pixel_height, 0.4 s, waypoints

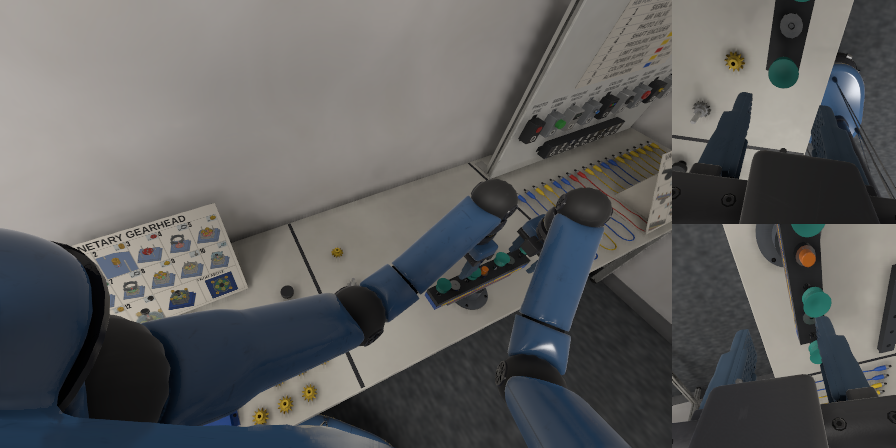R 456 626 393, 8 98 16, -41 -12 90, 51. L 289 626 376, 2 100 1, 41 0 -91, 51. Base. Camera 908, 0 78 62, 100 0 0

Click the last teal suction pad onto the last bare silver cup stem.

R523256282 L456262282 B500500500
